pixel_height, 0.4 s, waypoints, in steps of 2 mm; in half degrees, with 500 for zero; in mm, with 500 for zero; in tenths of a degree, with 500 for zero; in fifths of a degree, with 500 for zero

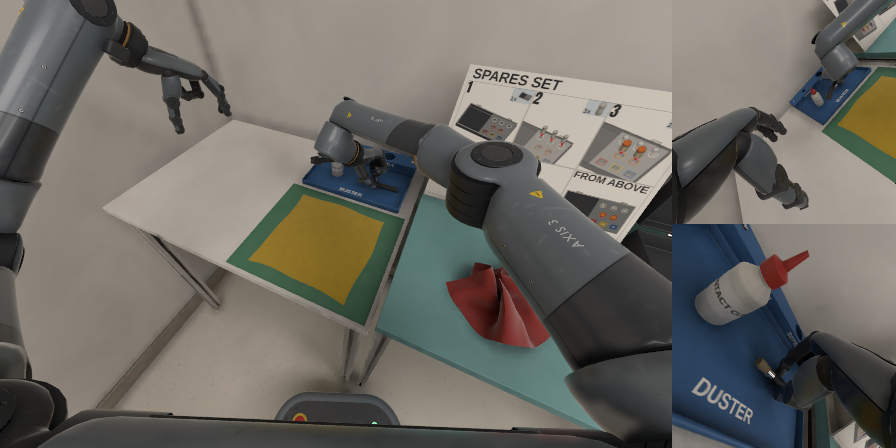R 117 482 570, 43 89 -16, 51 -9 85, 4, tips 17 33 124, 25 63 125, 6 44 75, -13 40 67. L -283 255 510, 0 100 0, -64 0 -77, 87, tips 17 5 124, 28 -99 124, 6 -99 125, -13 -40 67. Base. Head 2 50. Camera 1255, 0 77 64, 100 0 0

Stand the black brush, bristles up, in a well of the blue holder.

R374181387501501501497t501510497i499488496m500500497r500500497 L201116500500500500501t500501501i500500500m500500500r500500500 B500500500
